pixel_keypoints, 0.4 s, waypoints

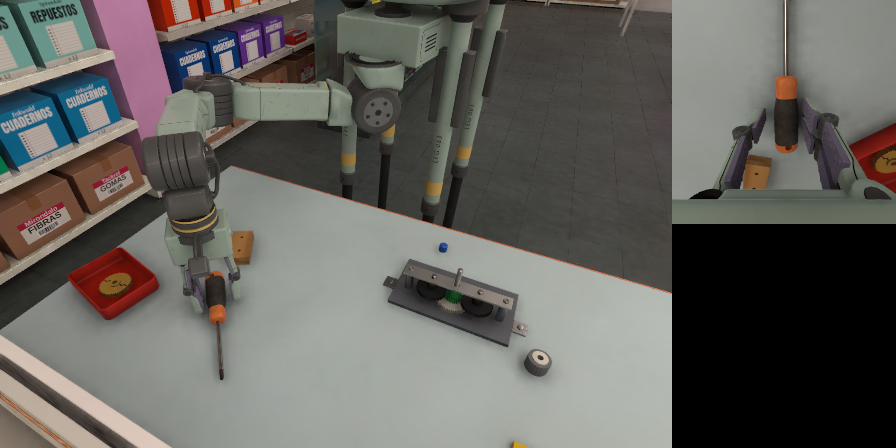R -197 112 648, 1 78 63, -97 17 -20, 46. Base. Camera 520, 0 -78 -63

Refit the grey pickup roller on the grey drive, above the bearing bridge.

R366485444403569452363581450 B500500500
